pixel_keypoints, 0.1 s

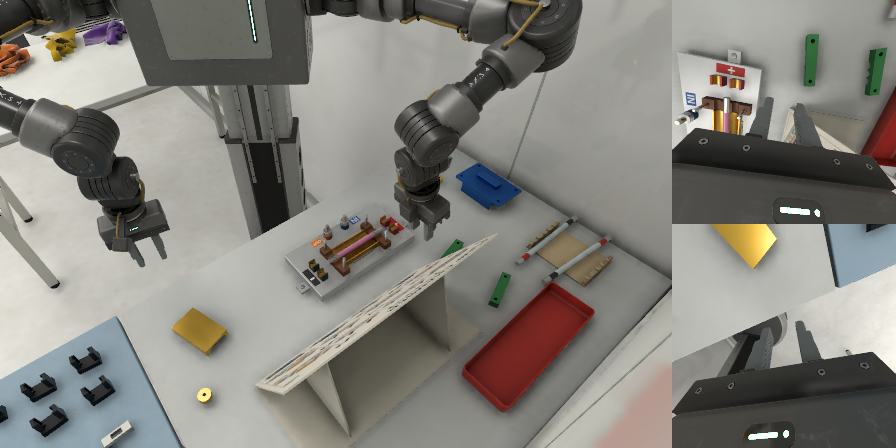R -374 65 872, 2 68 73, -89 34 -29, 32. L 184 11 925, 16 59 79, 60 58 -55, 30. Base. Camera 797, -2 -68 -73

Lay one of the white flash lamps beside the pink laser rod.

R294485500 L612453495617519494600499495
